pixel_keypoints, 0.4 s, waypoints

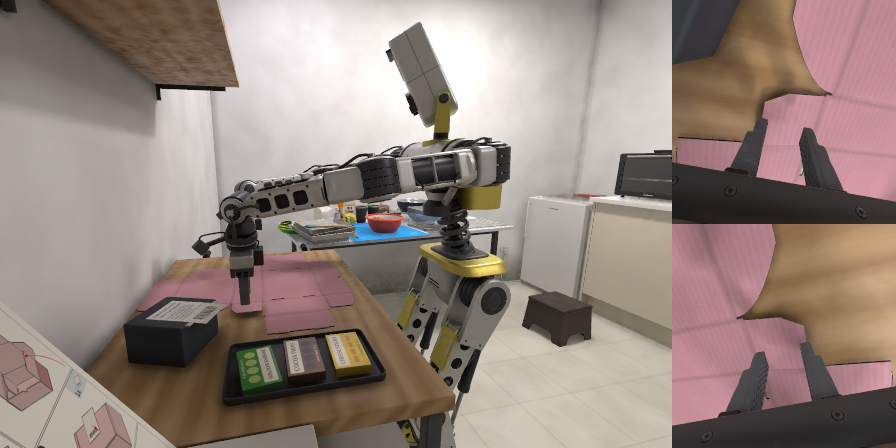R -284 98 1068, 4 100 5, -22 -4 97, 35. L -209 162 752, -3 94 34, -22 -34 91, 35. Base. Camera 1202, 0 -98 -20

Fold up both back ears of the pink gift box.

R412500520413554509413552509 L406553483410608498410631501 B500500500
